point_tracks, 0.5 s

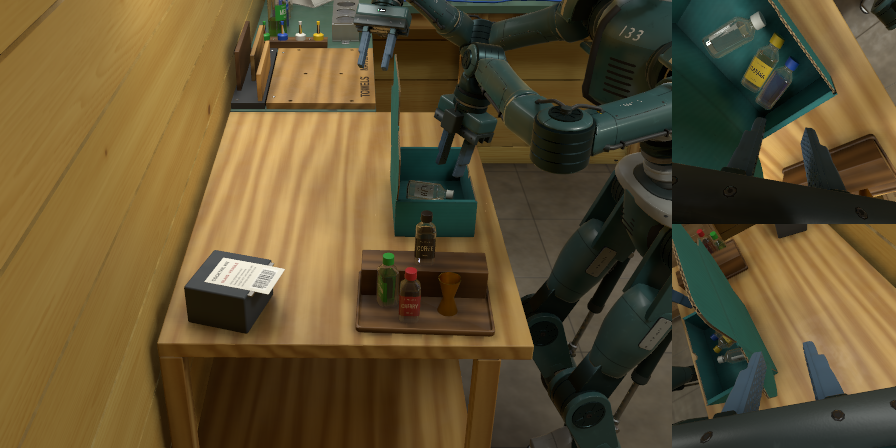R 78 -337 1751, -21 96 -16, -95 -16 28, 40. L 216 -113 1584, -21 83 52, 57 53 -62, 38. Base. Camera 874, -1 -86 -52
0: (384.1, 8.5, 1.770)
1: (386.2, 63.2, 1.743)
2: (358.6, 60.1, 1.760)
10: (468.4, 105.9, 1.522)
11: (459.9, 170.9, 1.565)
12: (439.5, 155.7, 1.602)
base: (0.000, 0.000, 0.000)

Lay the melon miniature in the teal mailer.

0: (384.1, 8.5, 1.770)
1: (386.2, 63.3, 1.742)
2: (358.6, 60.1, 1.759)
10: (467.8, 106.3, 1.456)
11: (458.0, 171.5, 1.512)
12: (430.8, 156.3, 1.531)
